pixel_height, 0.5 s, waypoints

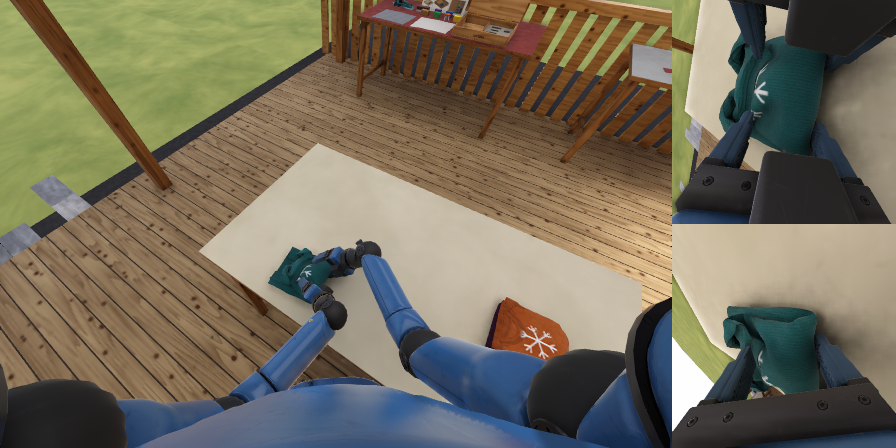R -42 869 432, -63 75 18, 67 65 -35, 75. L -86 868 348, -35 71 61, 68 64 -36, 75. Base. Head -3 54. Camera 911, 0 81 58, 100 0 0

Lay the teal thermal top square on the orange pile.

R321265042 L308287042501500501500 B500500500
